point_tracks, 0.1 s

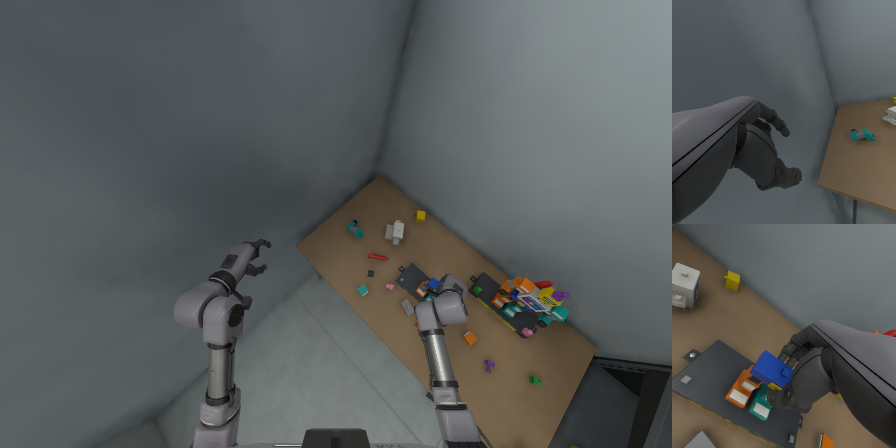R 382 237 828, 0 41 91, 71 -64 28, 43, tips 15 17 125, 23 75 126, 5 75 126, -12 42 57, -28 40 52. L -214 96 669, 29 10 95, -7 99 -8, 31, tips 15 -14 125, 23 -78 126, 5 -44 74, -11 -40 66, -27 -38 60. Base. Head 0 66. Camera 980, 0 -41 -91
0: (454.1, 281.6, 0.718)
1: (433.5, 293.4, 0.819)
2: (443.4, 281.1, 0.837)
3: (0.015, 0.017, 0.125)
4: (0.023, 0.075, 0.126)
5: (0.005, 0.075, 0.126)
6: (-0.012, 0.042, 0.057)
7: (-0.028, 0.040, 0.052)
10: (234.8, 256.9, 0.555)
11: (262.6, 263.7, 0.667)
12: (264.2, 246.4, 0.671)
13: (0.015, -0.014, 0.125)
14: (0.023, -0.078, 0.126)
15: (0.005, -0.044, 0.074)
16: (-0.011, -0.040, 0.066)
17: (-0.027, -0.038, 0.060)
base: (0.000, 0.000, 0.000)
head: (0.001, 1.152)

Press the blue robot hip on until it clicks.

0: (454.1, 281.6, 0.718)
1: (433.3, 293.5, 0.819)
2: (443.5, 280.9, 0.837)
3: (0.015, 0.016, 0.125)
4: (0.023, 0.076, 0.126)
5: (0.005, 0.077, 0.126)
6: (-0.012, 0.040, 0.063)
7: (-0.028, 0.039, 0.055)
10: (234.8, 256.9, 0.555)
11: (262.6, 263.8, 0.667)
12: (264.2, 246.3, 0.671)
16: (-0.012, -0.040, 0.066)
